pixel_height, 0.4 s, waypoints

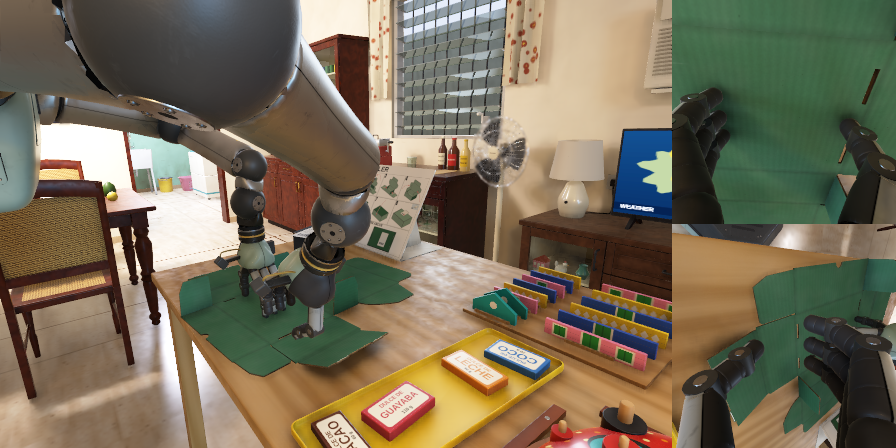R -88 305 584, -39 81 44, -54 -58 61, 39, tips 0 -29 145, 23 27 146, 0 27 146, -23 27 146. L -197 392 845, 2 100 1, -66 1 75, 113, tips 0 66 144, 23 -65 146, 0 -65 146, -23 -64 147. Base. Camera 411, -1 25 97, 100 4 0

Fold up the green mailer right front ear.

R276343050512500511501t500500500i500500501m500500500r500500500 L256303004500499501485t500490503i500510503m500502500r500500500 B500500500
